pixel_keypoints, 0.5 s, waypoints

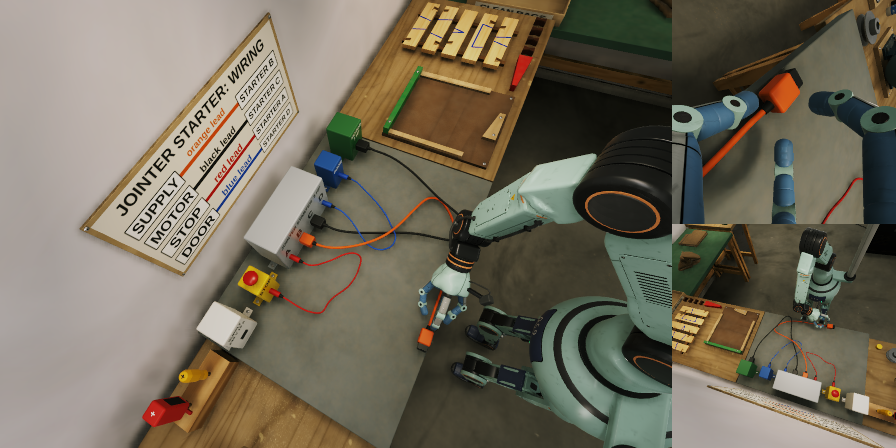R 254 239 793, -24 91 33, -96 -17 -23, 47, tips 0 -32 147, 27 16 147, -27 16 147. Base. Camera 908, -11 -41 -91

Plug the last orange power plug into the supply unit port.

R605605521600664519579661522t500500500i500500500m500500500 B500500500
